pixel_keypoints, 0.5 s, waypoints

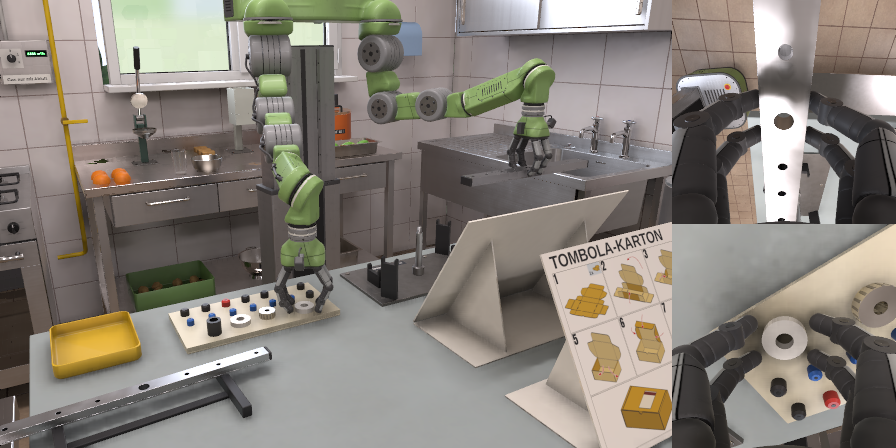R -68 170 1186, 1 95 30, -100 1 1, 44, tips 18 -30 147, 18 30 147, -18 30 146, -18 -30 146. L 539 -154 1548, 2 95 31, 48 26 -84, 33, tips 18 24 146, 18 -25 146, -18 -25 146, -18 24 146. Base. Camera 554, -1 -95 -31

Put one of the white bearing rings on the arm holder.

R466541503479619503457619503t500510500i500490500m500490500r500510500 L693352499695419503684415496t500472488i500539480m500539480r500461480 B500500500
